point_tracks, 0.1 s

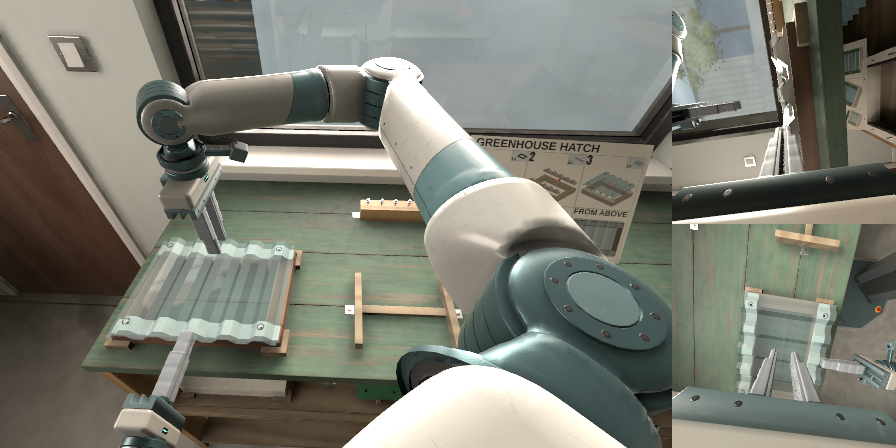R -233 34 607, -1 72 70, -4 70 -72, 24. L -291 224 606, 4 -70 72, 0 72 70, 3. Base. Head -45 44. Camera 644, 0 -72 -70
0: (196.7, 191.8, 0.523)
1: (218.9, 232.2, 0.623)
2: (211.7, 248.9, 0.591)
10: (158.1, 407.1, 0.521)
11: (187.8, 340.8, 0.615)
12: (183.8, 335.3, 0.598)
base: (0.000, 0.000, 0.000)
head: (-0.786, 0.768)

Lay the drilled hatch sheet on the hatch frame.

0: (196.7, 191.9, 0.523)
1: (218.9, 232.2, 0.623)
2: (211.7, 248.9, 0.591)
10: (159.6, 408.5, 0.526)
11: (188.6, 342.1, 0.618)
12: (185.1, 337.4, 0.604)
